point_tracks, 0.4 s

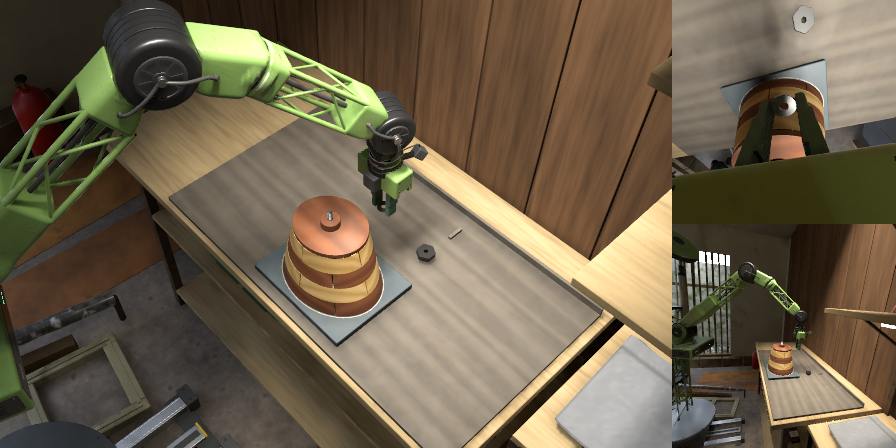R 100 -33 1559, 3 64 77, 67 56 -49, 29. Base. Camera 1372, -2 -64 -77
0: (383.9, 167.4, 1.467)
1: (374.9, 201.0, 1.571)
2: (391.1, 213.8, 1.547)
base: (0.000, 0.000, 0.000)

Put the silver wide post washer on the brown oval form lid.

0: (338.9, 163.4, 1.404)
1: (333.5, 200.0, 1.505)
2: (346.8, 211.0, 1.486)
